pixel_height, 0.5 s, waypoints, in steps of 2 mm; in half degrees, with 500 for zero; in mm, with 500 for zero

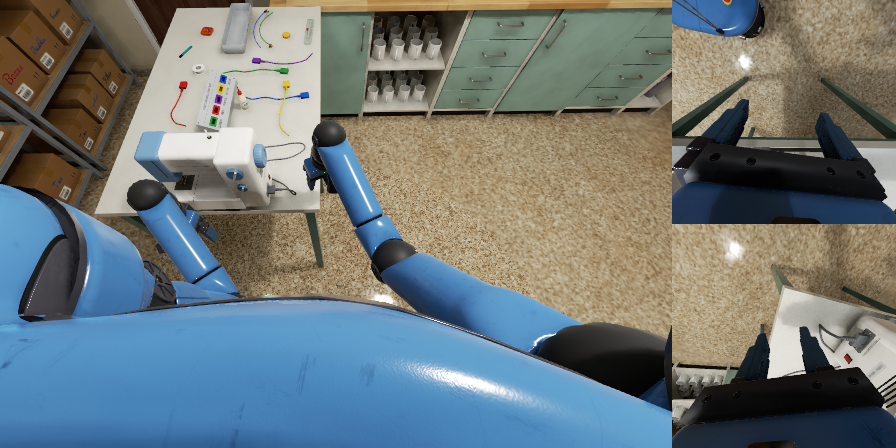R -54 687 455, -17 98 10, -88 -11 -46, 43. L -415 726 296, 0 100 0, -99 0 14, 94. Camera 1598, 0 91 41, 100 0 0

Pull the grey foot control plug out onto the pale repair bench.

R301180459515439513500 L196233436
